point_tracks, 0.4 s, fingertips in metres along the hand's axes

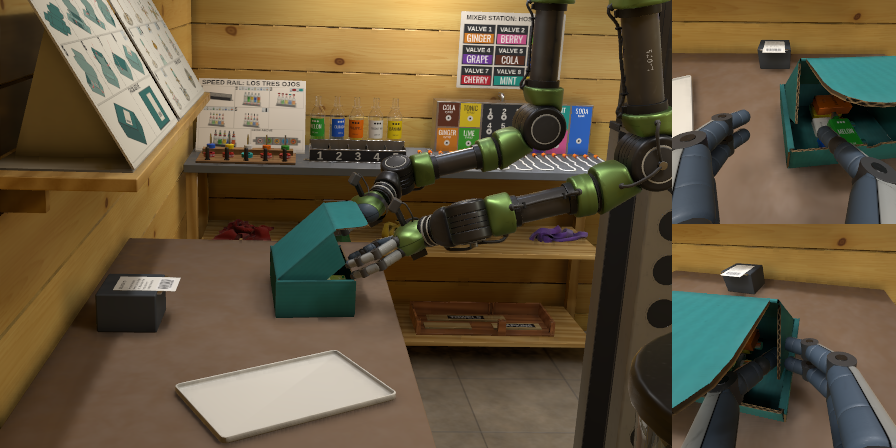R -30 17 1868, -87 47 -15, -33 -33 88, 0, tips 0 -9 144, 12 8 146, -12 7 144. L 39 73 1646, -91 41 9, 1 -19 98, 74, tips 0 46 146, 12 -45 147, -12 -46 147. Base. Camera 1422, 3 -96 -27
0: (369.0, 205.0, 1.886)
1: (322.9, 232.2, 1.860)
2: (320.0, 229.1, 1.877)
3 thumb: (0.000, -0.009, 0.144)
4 index: (0.012, 0.008, 0.146)
5 middle: (-0.012, 0.007, 0.144)
10: (412.3, 235.8, 1.635)
11: (354.9, 255.5, 1.692)
12: (355.3, 267.1, 1.600)
13 thumb: (0.000, 0.046, 0.146)
14 index: (0.012, -0.045, 0.147)
15 middle: (-0.012, -0.046, 0.147)
base: (0.000, 0.000, 0.000)

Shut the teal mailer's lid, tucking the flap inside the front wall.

0: (368.9, 205.2, 1.886)
1: (322.9, 232.5, 1.859)
2: (320.0, 229.4, 1.877)
3 thumb: (0.000, -0.003, 0.142)
4 index: (0.012, -0.002, 0.142)
5 middle: (-0.012, 0.006, 0.144)
10: (419.8, 219.4, 1.571)
11: (364.3, 242.1, 1.641)
12: (358.8, 251.9, 1.549)
15 middle: (-0.012, -0.045, 0.147)
